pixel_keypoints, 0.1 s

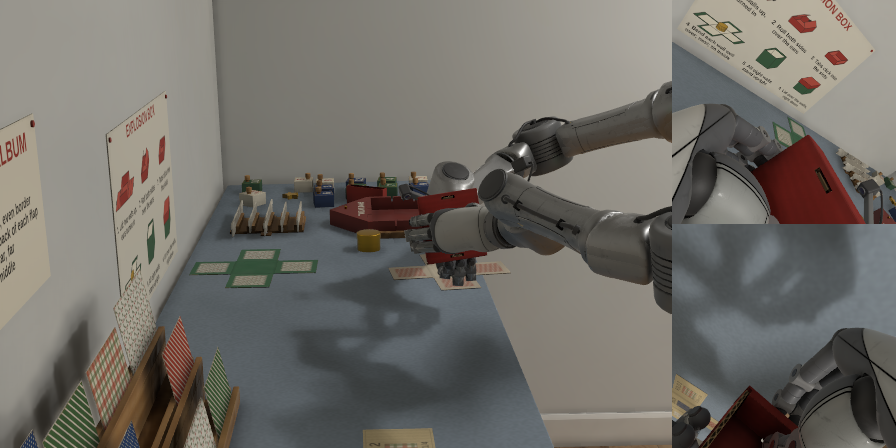R 190 54 1613, -2 6 -100, 3 100 6, 4, tips 17 41 133, 25 62 135, 7 60 135, -11 58 131. L 183 -4 1603, 3 -2 100, 98 -17 -3, 103, tips 9 10 133, 25 -108 136, 6 -110 135, -11 -110 131. Base. Camera 591, -3 -97 -26

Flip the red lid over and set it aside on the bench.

R609539500616539500616557500t499521491i498487495m500495497r500495499 L619497500648486500576504500t500494501i500503500m500499500r500504500 B500500500
